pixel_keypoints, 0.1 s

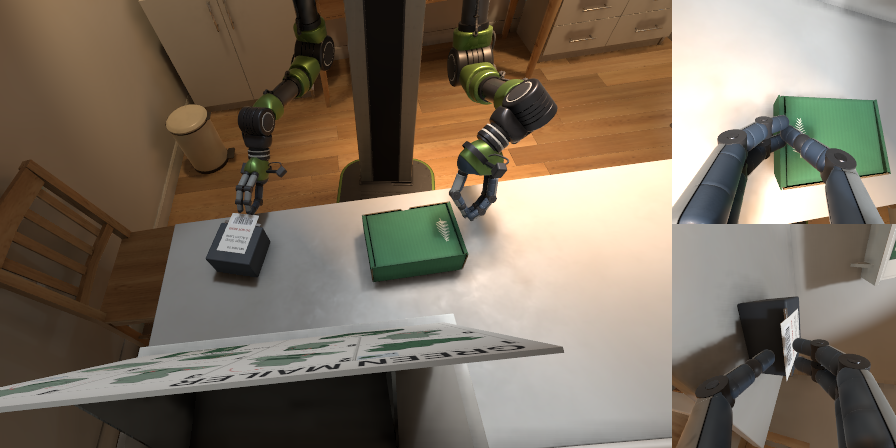R -233 -38 936, -16 95 -28, -17 -31 -94, 19, tips 0 -19 145, 12 18 146, -12 18 146. L 290 -27 770, -5 91 42, -100 -4 -4, 0, tips 0 5 144, 12 -3 146, -12 -3 146. Base. Camera 806, -12 -54 -83

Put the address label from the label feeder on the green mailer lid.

R420424493414490494406481486t500499500i500501500m500500500 L643399500t500499500i500501499m500502500 B500500500
